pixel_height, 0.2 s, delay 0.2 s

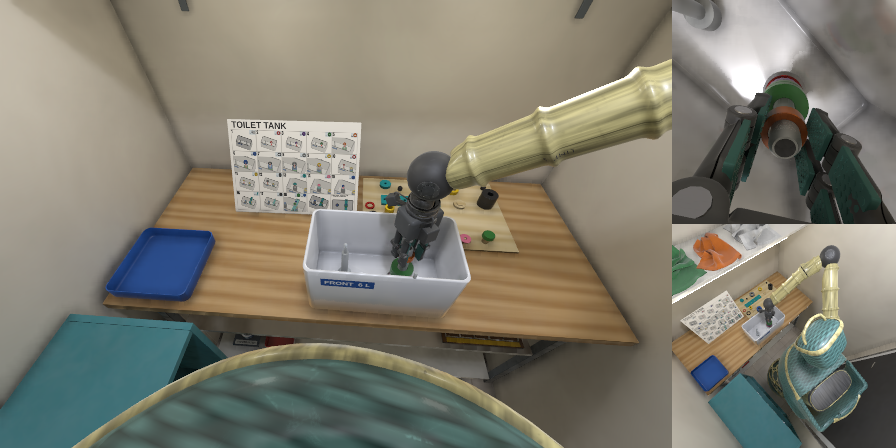R 172 547 387, 1 100 0, 91 0 41, 34. Base. Camera 703, 0 75 66, 100 0 0

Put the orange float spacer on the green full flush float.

R403262108500500500491 B500500500
